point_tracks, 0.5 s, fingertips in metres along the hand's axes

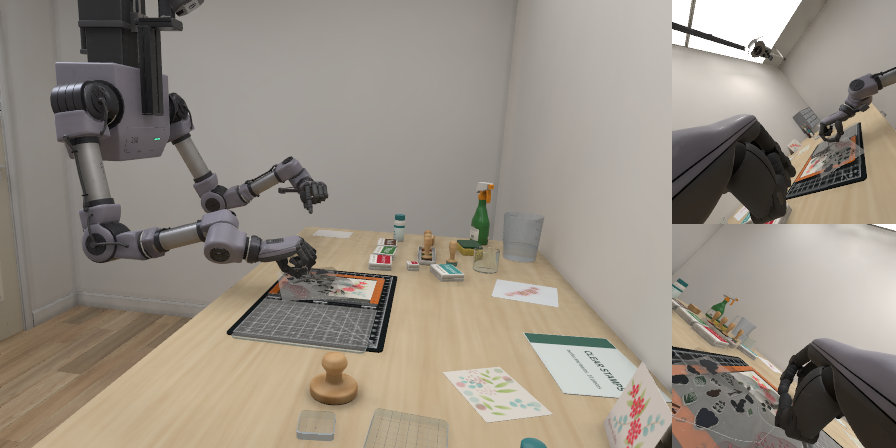R -60 114 1133, 64 72 27, 75 -66 -1, 0, tips 15 39 108, 21 49 109, 5 44 69, -11 40 61, -27 38 55. L -74 -43 1464, 18 84 -52, -24 55 80, 0, tips 21 -44 81, 20 -46 124, 5 -44 75, -11 -40 66, -27 -38 60. Base. Camera 400, 3 -98 -20
0: (276.8, 234.8, 1.100)
1: (306.9, 272.9, 1.133)
2: (313.1, 267.5, 1.133)
3 thumb: (0.015, 0.039, 0.108)
4 index: (0.021, 0.049, 0.109)
5 middle: (0.005, 0.044, 0.069)
6 ring: (-0.011, 0.040, 0.061)
7 little: (-0.027, 0.038, 0.055)
10: (305.6, 178.9, 1.526)
11: (310.7, 210.9, 1.472)
12: (311.9, 207.3, 1.456)
13 thumb: (0.021, -0.044, 0.081)
14 index: (0.020, -0.046, 0.124)
15 middle: (0.005, -0.044, 0.075)
16 ring: (-0.011, -0.040, 0.066)
17 little: (-0.027, -0.038, 0.060)
base: (0.000, 0.000, 0.000)

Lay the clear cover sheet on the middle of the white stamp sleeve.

0: (285.4, 210.7, 1.093)
1: (317.1, 248.9, 1.124)
2: (323.2, 243.3, 1.123)
3 thumb: (0.017, 0.048, 0.103)
4 index: (0.020, 0.040, 0.103)
5 middle: (0.005, 0.044, 0.063)
6 ring: (-0.011, 0.041, 0.057)
7 little: (-0.027, 0.040, 0.051)
10: (305.5, 178.9, 1.526)
11: (310.6, 210.9, 1.472)
12: (311.9, 207.2, 1.456)
13 thumb: (0.022, -0.043, 0.080)
14 index: (0.020, -0.047, 0.125)
